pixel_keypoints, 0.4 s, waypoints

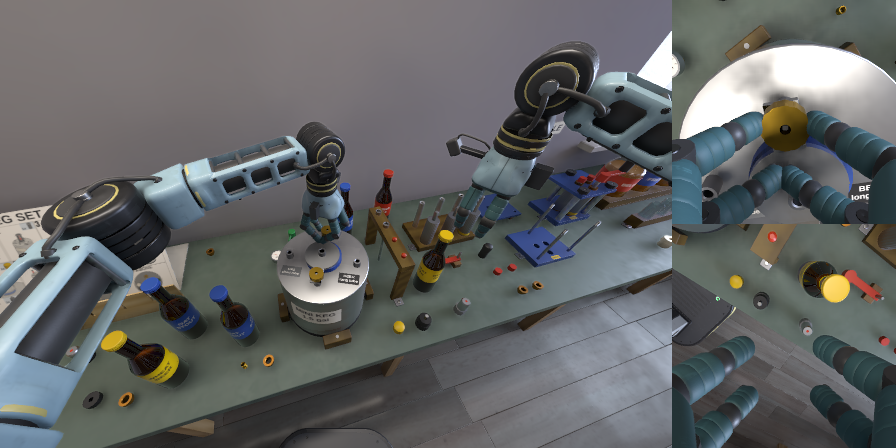R 253 -11 431, 0 70 71, 65 -54 53, 35, tips 18 -26 131, 19 26 131, -19 26 131, -19 -26 131. L -28 24 563, 0 71 71, 94 25 -24, 21, tips 20 19 130, 19 -18 131, -19 -6 127, -19 3 126. Base. Head 0 45. Camera 1369, 0 -70 -71

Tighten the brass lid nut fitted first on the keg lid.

R672401498632501502642479495t500500500i500499499m500500500r500500500 L486454498497518496478510501t500506500i500494500m500495500r500506500 B500500500
